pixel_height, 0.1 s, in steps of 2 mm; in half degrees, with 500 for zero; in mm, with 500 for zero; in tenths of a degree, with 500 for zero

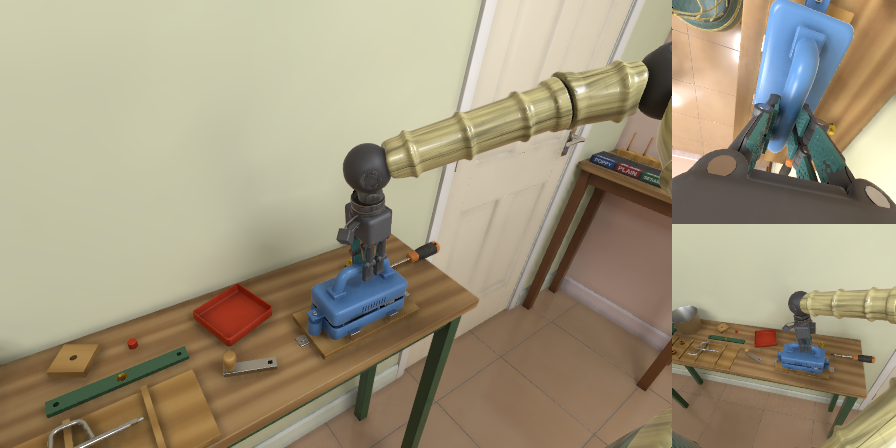R 103 510 653, 12 99 9, -57 0 82, 21. Base. Camera 1514, 4 53 84, 100 -7 0

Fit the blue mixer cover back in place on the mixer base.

R367264502499500500479 B500500500
